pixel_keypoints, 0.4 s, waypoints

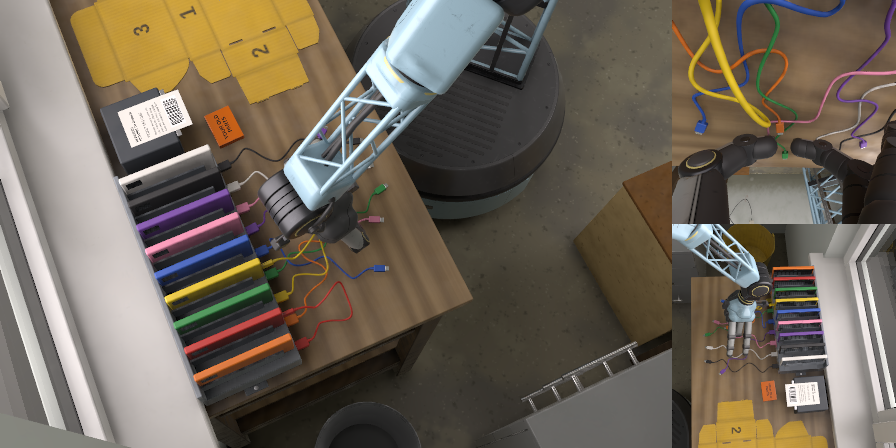R 14 -21 1363, 26 4 97, -55 -81 18, 15, tips 0 -20 158, 30 125 157, 0 18 160, -30 125 157. Camera 2052, 0 -34 -94

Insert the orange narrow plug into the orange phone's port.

R492485519513496519503477517t500500500i500500500m500501500r500500500
